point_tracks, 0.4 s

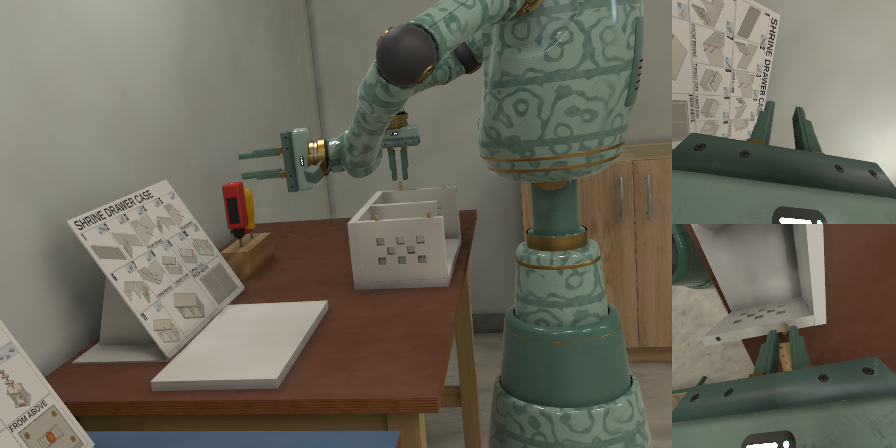R 159 -122 1995, 11 97 22, -97 6 23, 15. L -166 -109 1497, -99 10 10, -12 -97 -20, 26. Base. Camera 1297, -11 -97 -21
0: (394.1, 126.1, 1.969)
1: (405.8, 173.6, 1.991)
2: (391.9, 174.7, 1.999)
10: (309.6, 157.4, 1.486)
11: (244.4, 152.5, 1.493)
12: (248.0, 176.7, 1.502)
base: (0.000, 0.000, 0.000)

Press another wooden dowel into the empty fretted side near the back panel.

0: (394.0, 126.2, 1.969)
1: (402.8, 173.9, 1.993)
2: (394.8, 174.5, 1.997)
10: (309.5, 157.4, 1.486)
11: (244.4, 152.6, 1.493)
12: (247.9, 176.8, 1.502)
